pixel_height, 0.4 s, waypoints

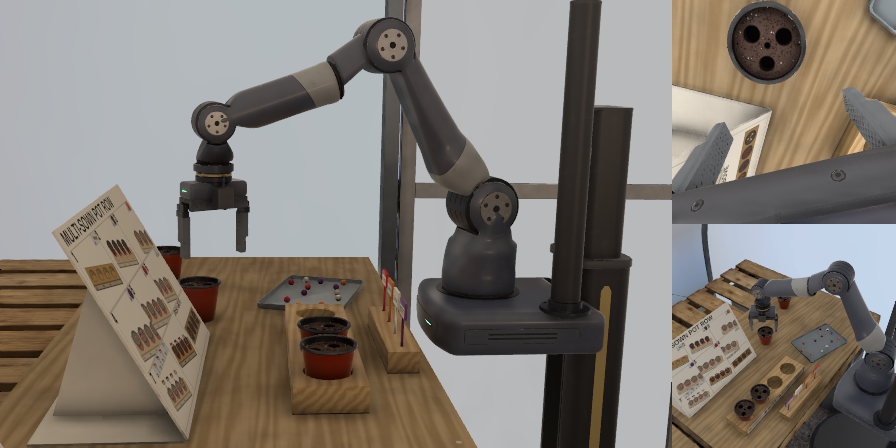R -212 304 1420, -1 100 0, 80 1 60, 100. Base. Camera 447, 0 18 98, 100 -2 0

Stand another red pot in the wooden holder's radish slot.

R197267098500501500500 B500500500
